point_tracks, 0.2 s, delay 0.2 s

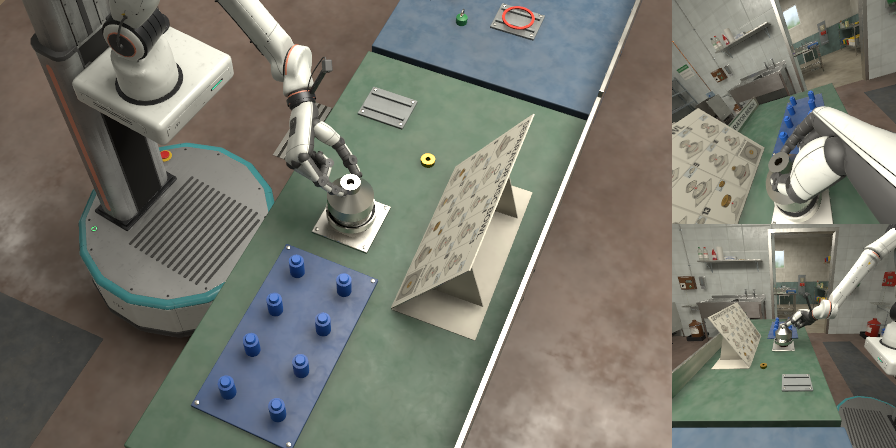R 25 -96 1896, 72 66 19, -54 71 -45, 19, tips 20 40 177, 21 97 178, 9 64 89, -14 61 80, -31 60 72. Base. Camera 1671, -2 -56 -83
0: (306.4, 142.0, 1.873)
1: (351.2, 173.1, 1.904)
2: (341.7, 185.5, 1.887)
3: (0.020, 0.040, 0.177)
4: (0.021, 0.097, 0.178)
5: (0.009, 0.064, 0.089)
6: (-0.014, 0.061, 0.080)
7: (-0.031, 0.060, 0.072)
base: (0.000, 0.000, 0.000)

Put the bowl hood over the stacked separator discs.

0: (307.3, 146.5, 1.885)
1: (349.8, 179.8, 1.914)
2: (344.1, 187.3, 1.903)
3: (0.023, 0.068, 0.168)
4: (0.025, 0.071, 0.170)
5: (0.009, 0.063, 0.090)
6: (-0.014, 0.062, 0.079)
